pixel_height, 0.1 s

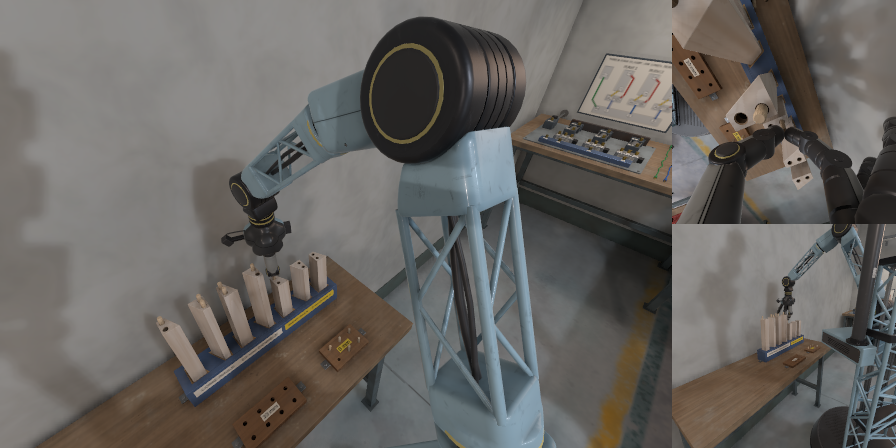R -178 635 582, -1 100 7, -30 -7 95, 0, tips 0 -12 176, 30 124 157, 0 10 178, -30 120 161. Base. Camera 908, 0 64 77, 100 0 0

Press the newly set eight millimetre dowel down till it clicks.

R271267269500500500500t500508496i500498502m500489495r500503497 B500500500
